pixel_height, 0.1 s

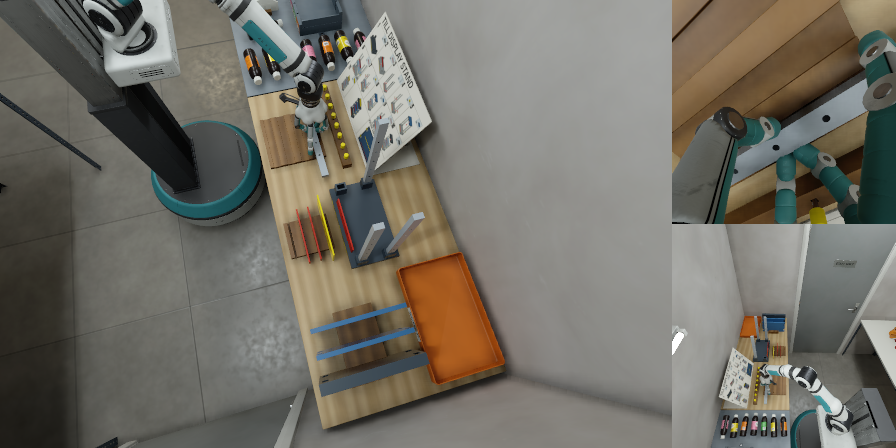R -53 997 681, 0 100 0, 96 0 26, 19, tips 0 -19 145, 92 -30 144, 8 15 145, -8 15 145, -91 -30 144. Base. Camera 1026, 3 95 31, 100 -3 0

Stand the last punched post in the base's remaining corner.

R311124054500500500485t500525483i497501501m495480488r505480488l502501501 B500500500
